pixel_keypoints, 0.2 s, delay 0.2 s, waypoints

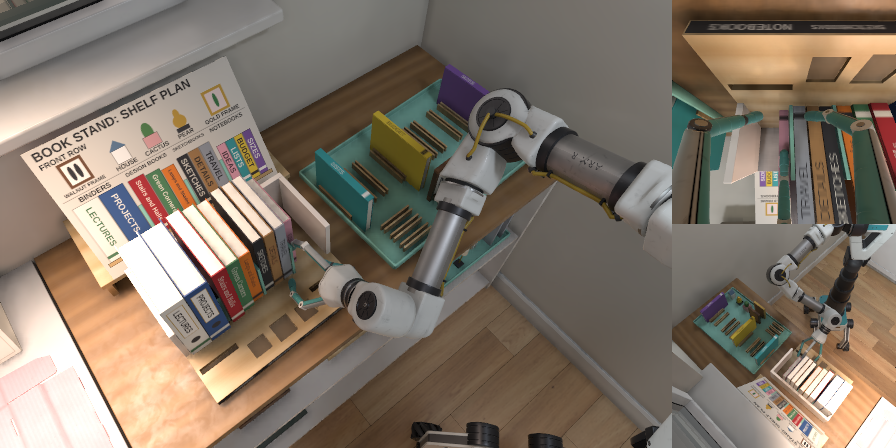R -71 85 1045, -50 -19 84, -86 6 -50, 72, tips 0 -43 199, 36 21 200, -36 21 199. Base. Camera 1007, 0 -52 -85

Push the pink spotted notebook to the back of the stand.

R494582500486555502445562499t500500500i501500500m496502501 B500500500
